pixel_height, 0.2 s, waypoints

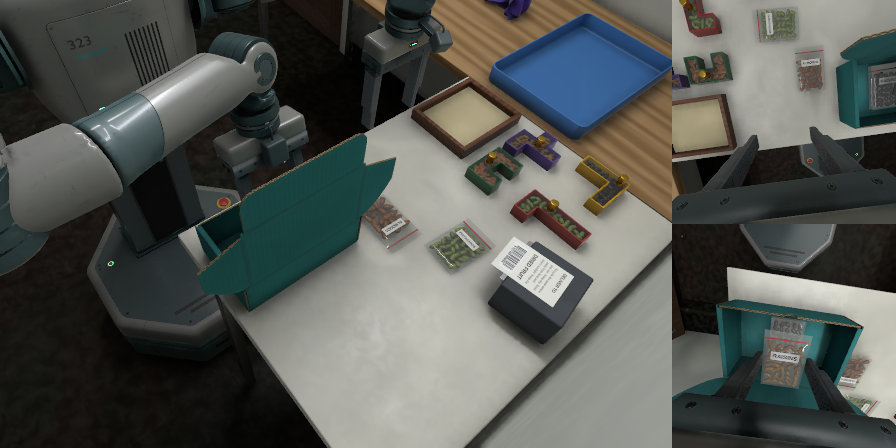R -57 642 465, 16 97 -21, 78 0 62, 75. L 132 598 678, 0 100 0, -78 0 -63, 91. Base. Camera 747, 5 82 57, 100 -6 0

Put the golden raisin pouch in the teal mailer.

R279225064500500500498 L388108149 B500500500
